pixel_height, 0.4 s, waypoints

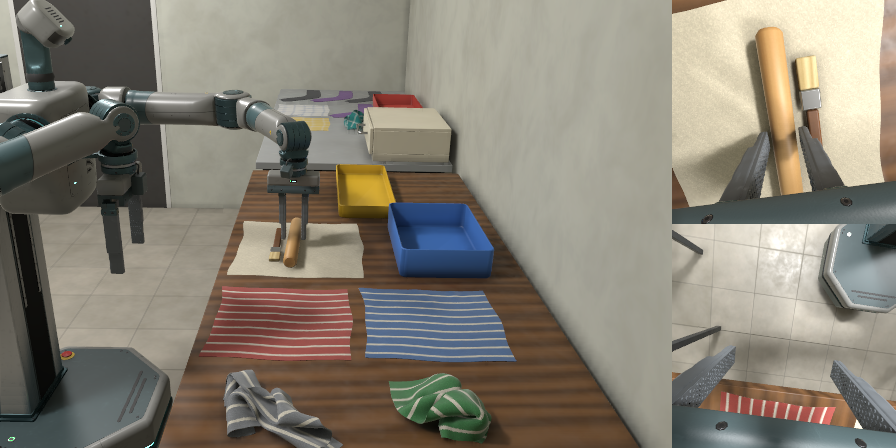R -393 522 1130, 0 100 0, -2 0 100, 128. L -94 640 1517, 0 100 0, -100 0 0, 40. Base. Camera 676, 1 37 93, 100 -2 0

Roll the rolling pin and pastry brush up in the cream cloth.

R127250154500500500500 L293219075 B500500500
